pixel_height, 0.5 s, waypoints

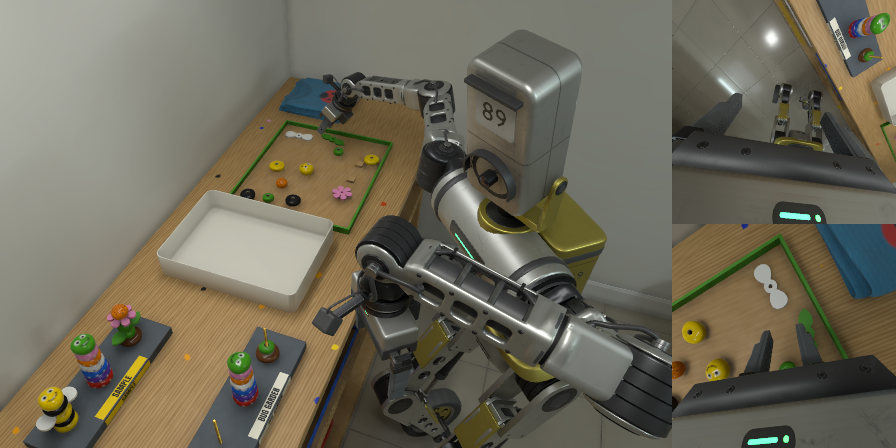R -28 992 1491, -40 86 30, 59 0 80, 33. L 63 670 448, 0 100 0, -33 0 95, 110. Base. Camera 1069, 0 69 73, 100 -1 0

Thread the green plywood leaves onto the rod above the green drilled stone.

R332128051500506500500 L378352400 B500500500
